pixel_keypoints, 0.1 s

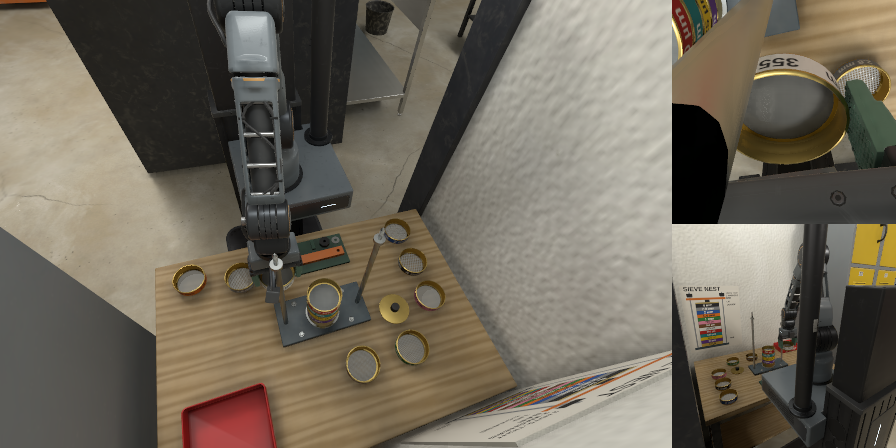R -132 107 701, -7 61 79, -95 19 -23, 80. Base. Camera 807, 8 -57 -82

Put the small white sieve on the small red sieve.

R462521489482561490443574493
